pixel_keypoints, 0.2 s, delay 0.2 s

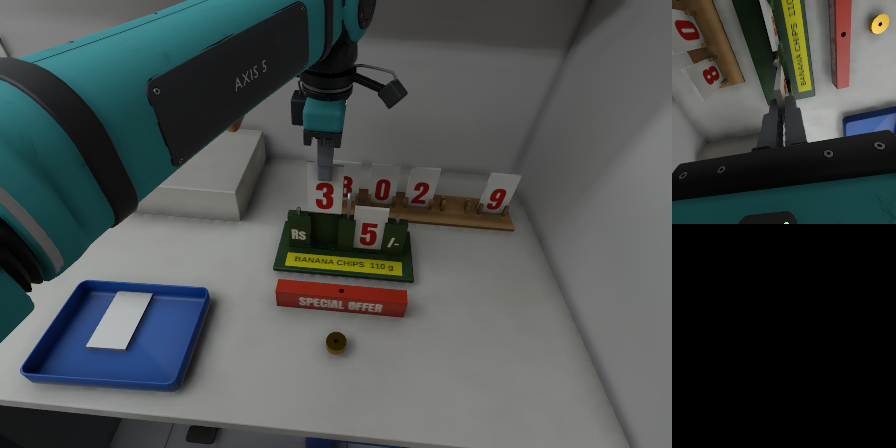R -16 -81 545, -4 72 69, -8 69 -72, 5. Camera 497, 4 -72 -69

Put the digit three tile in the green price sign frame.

R489352567488449554487461561
